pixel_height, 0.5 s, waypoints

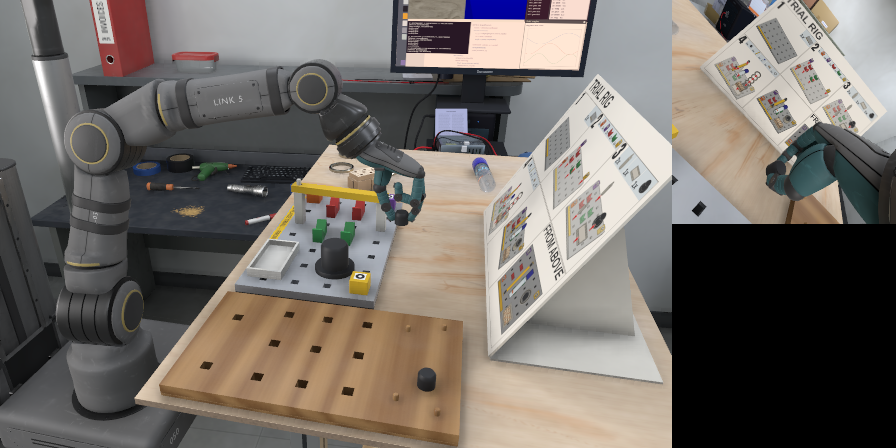R 92 332 699, 7 100 -2, 97 -7 -22, 7, tips 13 26 104, 13 53 105, 5 37 54. Base. Camera 438, 0 44 90, 100 1 0

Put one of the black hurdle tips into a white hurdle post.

R383171123500500500493t501509497i502491498m500500499 B500500500
